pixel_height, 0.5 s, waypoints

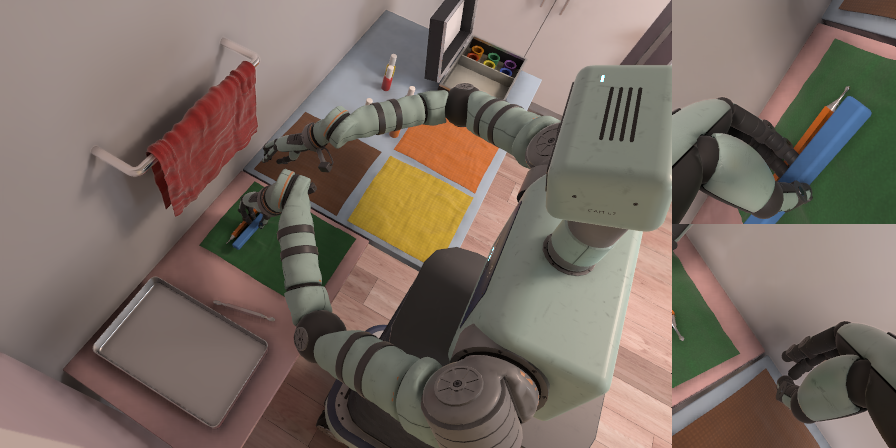R -34 908 700, -14 99 3, -97 -14 22, 18, tips 13 51 96, 18 86 105, 4 76 105. L -87 930 546, -2 99 -16, 83 -7 -55, 13, tips 11 -25 104, 18 -50 105, 3 -51 105. Base. Camera 969, 9 86 51, 99 -11 0

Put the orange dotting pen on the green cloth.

R282163061500500500501t500500500i500501499m500500500 L255224017500500500487t503483495i499510496m500507497 B500500500
